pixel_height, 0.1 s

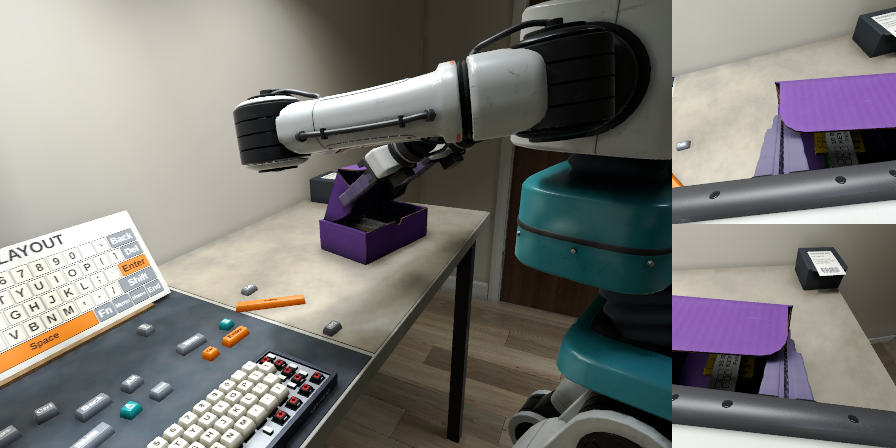R 148 237 961, -52 63 57, 75 3 66, 2. L 15 236 828, -58 63 52, 65 -3 76, 2. Base. Camera 367, -1 33 94, 100 4 0

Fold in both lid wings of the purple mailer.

R404185117510499511498 L351203118511500511498 B500500500
